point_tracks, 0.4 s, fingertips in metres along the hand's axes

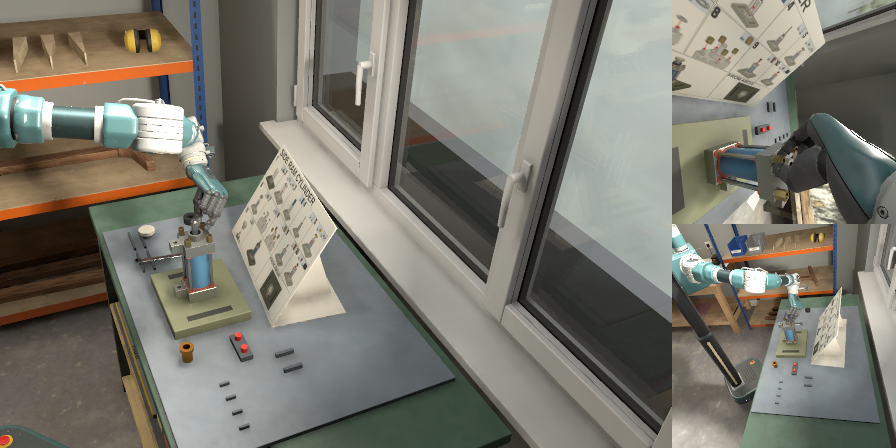R -316 0 1616, -28 96 5, 90 28 -33, 0, tips 15 36 124, 16 56 126, 6 45 63, -10 43 56, -22 42 51. Base. Camera 1920, 6 -83 -56
0: (216.0, 174.4, 1.610)
1: (198.9, 221.7, 1.620)
2: (205.9, 224.1, 1.613)
3 thumb: (0.015, 0.036, 0.124)
4 index: (0.016, 0.056, 0.126)
5 middle: (0.006, 0.045, 0.063)
6 ring: (-0.010, 0.043, 0.056)
7 little: (-0.022, 0.042, 0.051)
base: (0.000, 0.000, 0.000)

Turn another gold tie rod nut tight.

0: (222.8, 176.8, 1.600)
1: (200.4, 221.0, 1.620)
2: (205.7, 224.5, 1.609)
3 thumb: (0.021, 0.075, 0.101)
4 index: (0.026, 0.013, 0.098)
6 ring: (-0.010, 0.044, 0.055)
